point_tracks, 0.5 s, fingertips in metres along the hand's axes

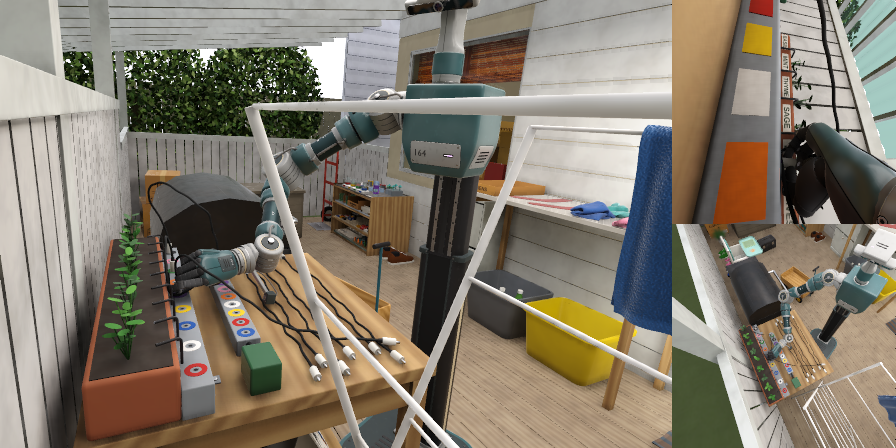R -339 138 851, -93 37 -6, 0 -16 -99, 0, tips 9 41 102, 19 61 106, 6 45 63, -10 43 56, -22 42 51. Base. Camera 421, 6 -97 -25
0: (226.3, 267.9, 0.858)
1: (173.5, 289.4, 0.861)
2: (169.7, 289.4, 0.841)
3 thumb: (0.009, 0.041, 0.102)
4 index: (0.019, 0.061, 0.106)
5 middle: (0.006, 0.045, 0.063)
6 ring: (-0.010, 0.043, 0.056)
7 little: (-0.022, 0.042, 0.051)
base: (0.000, 0.000, 0.000)

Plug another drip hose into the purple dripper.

0: (227.8, 274.3, 0.866)
1: (175.8, 296.1, 0.869)
2: (172.0, 296.2, 0.849)
3 thumb: (0.022, 0.064, 0.086)
4 index: (0.025, 0.033, 0.087)
6 ring: (-0.011, 0.042, 0.056)
7 little: (-0.021, 0.042, 0.051)
